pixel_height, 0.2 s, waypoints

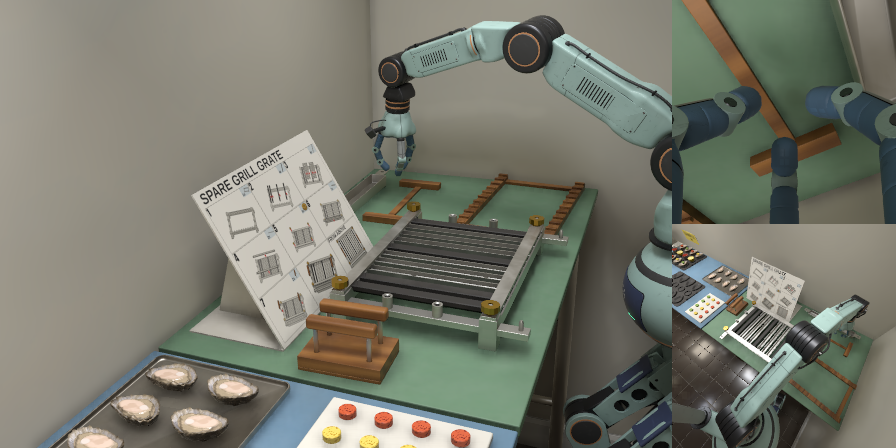R 126 575 1788, -3 99 10, -17 -11 98, 32, tips 0 -24 147, 21 12 146, -21 12 146. Base. Camera 664, -2 38 93, 100 4 0

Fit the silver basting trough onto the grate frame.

R383168083503453501501i500500500m500500500 B500500500
